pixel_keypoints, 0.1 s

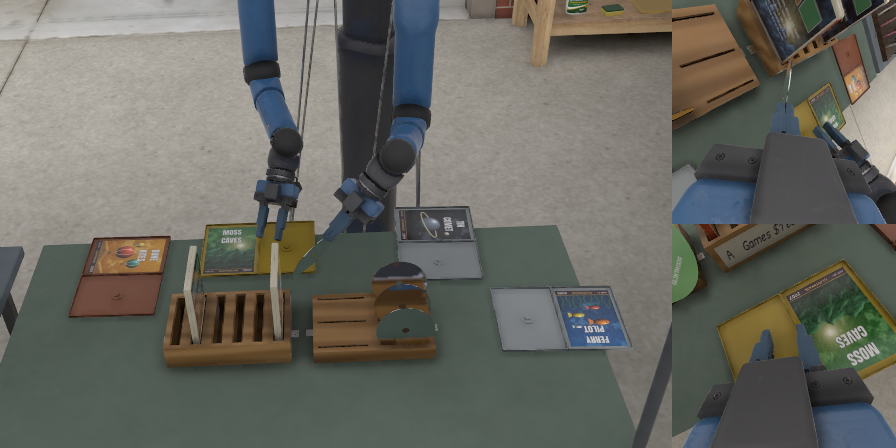R -158 24 1984, -18 98 -11, -96 -15 24, 35. L -11 23 1805, -63 74 24, -71 -67 22, 0. Base. Camera 1303, -2 -78 -63

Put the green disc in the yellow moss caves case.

R439442511441514500417510503 L521446520481502516489511518 B500500500
